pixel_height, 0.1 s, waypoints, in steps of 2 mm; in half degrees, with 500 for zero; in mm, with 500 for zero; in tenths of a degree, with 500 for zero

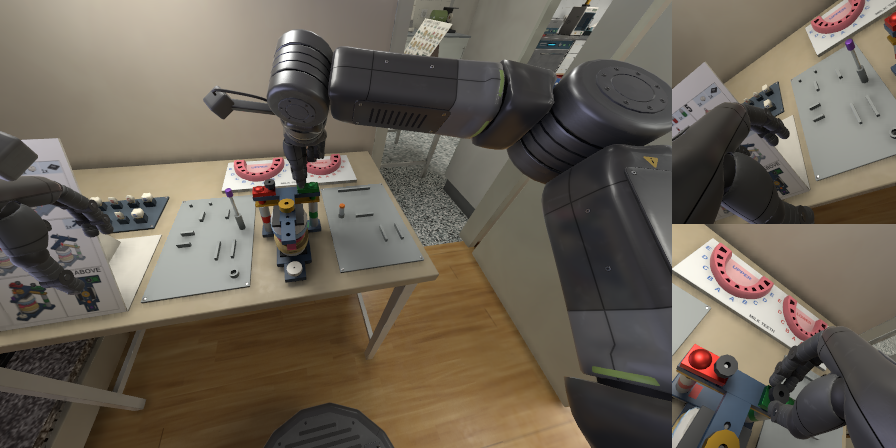R -65 270 388, 0 100 -1, -14 1 99, 13, tips 13 32 124, 24 59 126, 6 62 125, -10 43 56, -22 42 51. L -304 237 167, 0 100 1, 36 1 -93, 74, tips 15 -2 124, 24 -91 126, 7 -92 125, -10 -40 66, -21 -39 59. Base. Camera 1250, 3 72 69, 100 -4 0

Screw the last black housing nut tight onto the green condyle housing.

R299177489501608499487t502514496i498492497m500492497r500500500l501499501 L083252507500499500501t500500500i500500500m500500500r500500499l500500500 B500500499
